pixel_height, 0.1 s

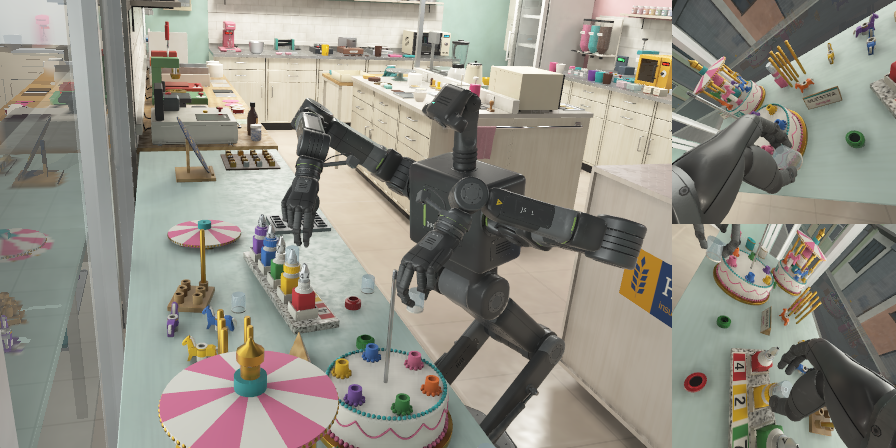R -45 545 1384, 0 100 0, -21 0 -98, 41, tips 15 19 124, 24 75 125, 6 74 125, -10 42 59, -22 41 54. L 184 559 1124, 0 100 0, 78 0 62, 26, tips 15 -26 124, 24 -67 125, 6 -68 125, -10 -43 56, -22 -41 51. Base. Camera 724, 2 35 94, 100 -5 0

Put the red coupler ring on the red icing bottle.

R326251142500477500507t500496500i500503500m500505500r500499505l500499503 L415296164500500500485t501487497i499506498m501507497r500500500l501500500 B500500500
